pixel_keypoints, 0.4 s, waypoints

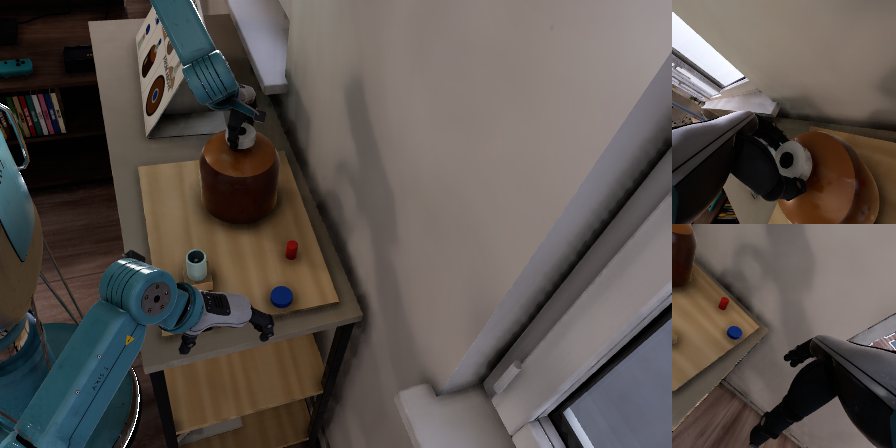R -170 173 860, -14 64 76, 93 -18 32, 96, tips 15 -12 123, 21 106 124, 4 106 125. L -188 -180 1114, -14 64 76, -22 73 -65, 50, tips 15 -14 124, 23 -79 125, 6 -78 125. Camera 955, 14 -64 -76

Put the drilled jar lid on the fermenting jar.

R389603502351682501426654501 L407288504392367515418359493t501467492i499513498m500518495
